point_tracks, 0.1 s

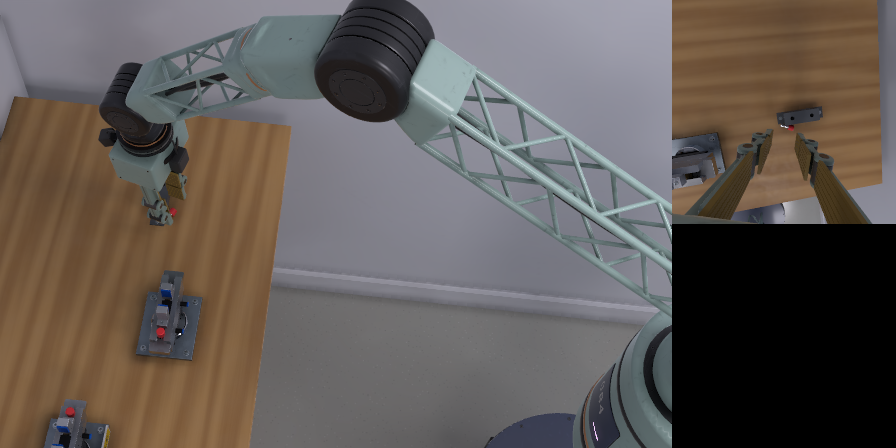R -307 -40 1803, 0 44 90, 36 -84 41, 44. Base. Camera 1645, 6 -49 -87
0: (157.2, 168.9, 1.695)
1: (160.5, 215.6, 1.789)
2: (175.6, 186.8, 1.816)
base: (0.000, 0.000, 0.000)

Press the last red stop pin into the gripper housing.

0: (164.7, 169.3, 1.722)
1: (161.5, 217.0, 1.812)
2: (180.1, 191.2, 1.841)
